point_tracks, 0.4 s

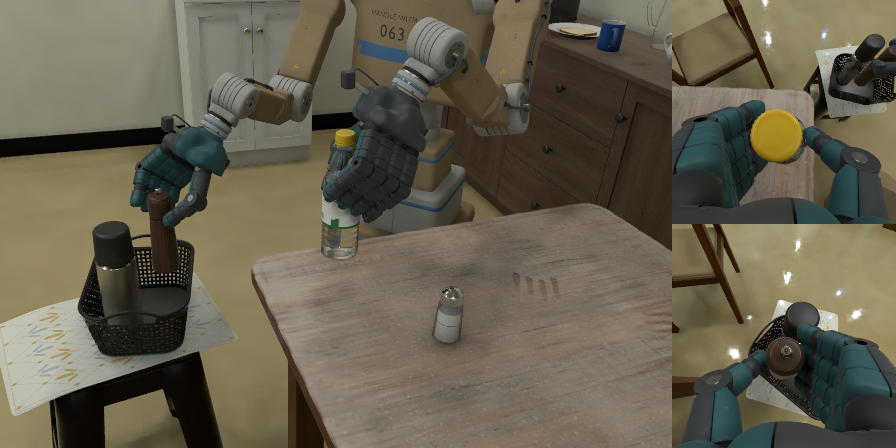R -340 -29 1267, -53 85 -4, -70 -41 59, 36, tips 0 -33 180, 43 28 183, 14 28 183, -14 28 183, -43 28 183. L 14 -57 1038, -54 83 14, -43 -42 80, 51, tips 0 41 179, 43 -36 184, 14 -36 184, -14 -36 184, -43 -36 184. Camera 1369, 4 -87 -49
0: (195.3, 156.7, 1.272)
1: (170.5, 213.7, 1.251)
2: (155.1, 202.6, 1.284)
3: (0.000, -0.033, 0.180)
4: (0.043, 0.028, 0.183)
5: (0.014, 0.028, 0.183)
6: (-0.014, 0.028, 0.183)
7: (-0.043, 0.028, 0.183)
10: (384.7, 124.6, 1.021)
11: (334.2, 179.6, 1.067)
12: (353.5, 196.1, 1.009)
13: (0.000, 0.041, 0.179)
14: (0.043, -0.036, 0.184)
15: (0.014, -0.036, 0.184)
16: (-0.014, -0.036, 0.184)
17: (-0.043, -0.036, 0.184)

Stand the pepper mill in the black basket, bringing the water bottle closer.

0: (194.3, 189.5, 1.311)
1: (164.7, 242.0, 1.298)
2: (156.1, 232.9, 1.325)
3: (0.000, -0.010, 0.171)
4: (0.043, 0.017, 0.180)
5: (0.014, 0.016, 0.180)
6: (-0.014, 0.016, 0.180)
7: (-0.043, 0.017, 0.180)
10: (384.1, 136.5, 1.032)
11: (336.8, 192.7, 1.072)
12: (350.8, 205.4, 1.025)
13: (0.000, 0.018, 0.174)
14: (0.043, -0.026, 0.181)
15: (0.014, -0.023, 0.181)
16: (-0.014, -0.024, 0.181)
17: (-0.043, -0.026, 0.181)
